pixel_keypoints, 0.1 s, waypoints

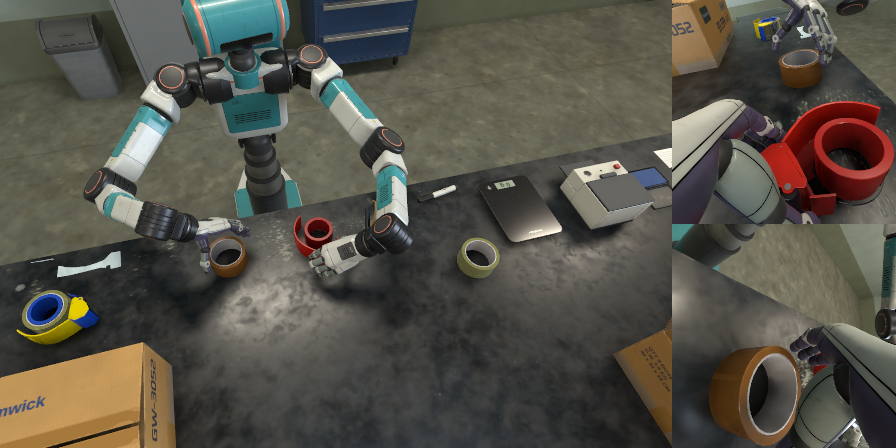R -284 70 1021, 30 76 58, 47 -65 60, 93, tips 15 -20 117, 21 113 113, 4 115 117, -12 115 114, -28 111 92. L -19 73 1038, -23 14 96, 89 -36 27, 81, tips 15 1 122, 21 -95 122, 4 -96 123, -13 -96 120, -28 -95 102. Camera 946, 2 -56 -83

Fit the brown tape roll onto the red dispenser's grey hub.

R367488509376564509403519508t500500500i500500500m500500500r500500500l500500500 L503535503510529504473553502t500500500i500499500m500500500r500500500l500500500
